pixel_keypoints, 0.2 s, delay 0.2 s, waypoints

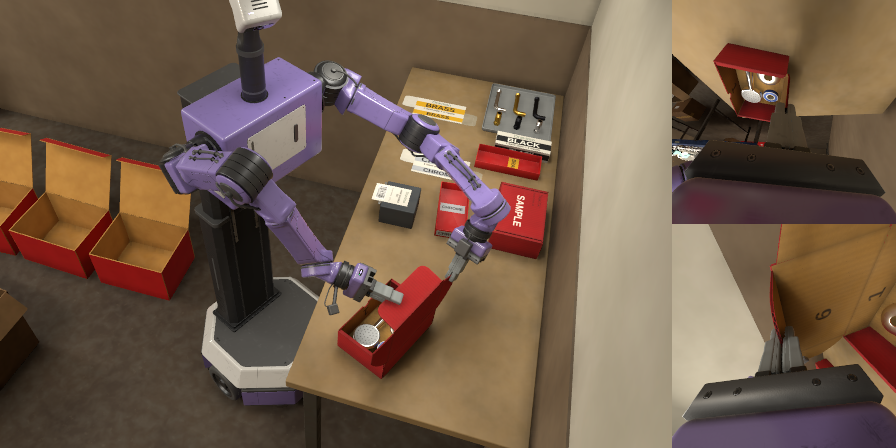R 145 180 1470, 91 41 2, -24 50 83, 6. L 299 132 1574, -36 83 43, 74 54 -41, 2. Base. Camera 1440, 2 -67 -74

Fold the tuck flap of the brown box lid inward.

R511605541557613518557620511 L637518499617576501612572499 B500500500
